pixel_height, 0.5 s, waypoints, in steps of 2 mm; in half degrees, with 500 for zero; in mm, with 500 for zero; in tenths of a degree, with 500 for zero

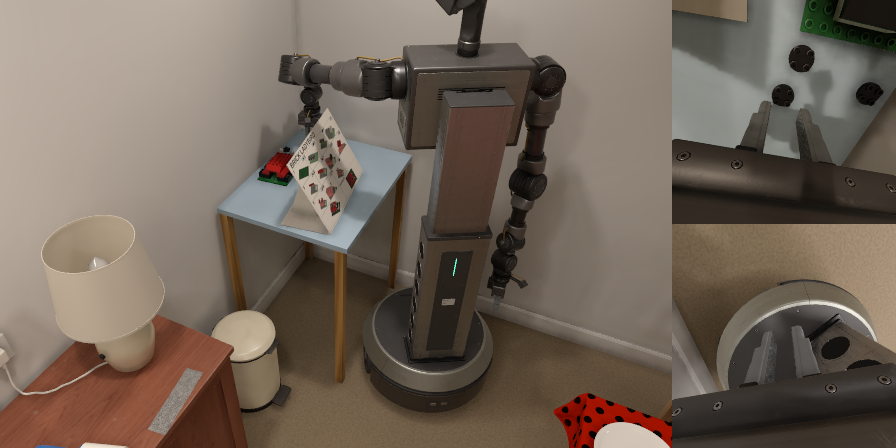R 628 1591 1443, 1 99 -16, -38 -14 -91, 20. L -99 1181 2003, 0 100 -1, -92 0 39, 30. Base. Camera 2042, 0 63 77, 100 0 0

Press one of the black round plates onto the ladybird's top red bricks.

R496303225500500500500 L312144418500501500500 B500500500
